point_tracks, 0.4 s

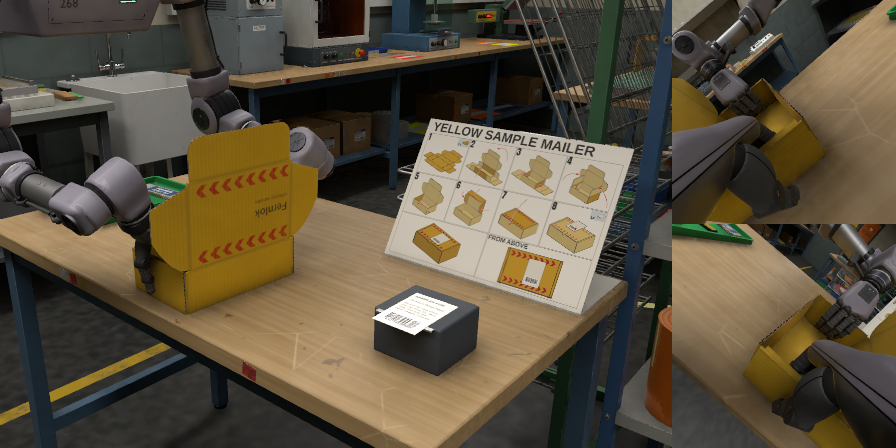R -322 111 1238, -11 97 23, 58 -12 81, 4, tips 15 37 124, 21 57 125, 5 55 124, -11 53 121, -29 52 109. L -155 51 1402, -2 95 33, 75 -21 63, 29, tips 15 -25 124, 22 -69 125, 5 -69 125, -13 -69 121, -33 -70 109. Base. Camera 1342, 0 -94 -33
0: (158.7, 219.9, 1.211)
1: (149.9, 286.1, 1.229)
2: (160.3, 283.6, 1.248)
3: (0.015, 0.037, 0.124)
4: (0.021, 0.057, 0.125)
5: (0.005, 0.055, 0.124)
6: (-0.011, 0.053, 0.121)
7: (-0.029, 0.052, 0.109)
10: (257.1, 191.4, 1.363)
11: (268.1, 245.5, 1.417)
12: (248.5, 251.0, 1.387)
13: (0.015, -0.025, 0.124)
14: (0.022, -0.069, 0.125)
15: (0.005, -0.069, 0.125)
16: (-0.013, -0.069, 0.121)
17: (-0.033, -0.070, 0.109)
base: (0.000, 0.000, 0.000)

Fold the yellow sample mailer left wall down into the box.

0: (158.4, 220.8, 1.212)
1: (150.3, 286.8, 1.231)
2: (159.0, 284.6, 1.247)
3: (0.019, 0.070, 0.107)
4: (0.020, 0.042, 0.119)
5: (0.005, 0.048, 0.121)
6: (-0.011, 0.050, 0.120)
10: (253.2, 168.5, 1.343)
11: (266.7, 222.7, 1.402)
12: (247.5, 229.3, 1.371)
17: (-0.032, -0.069, 0.109)
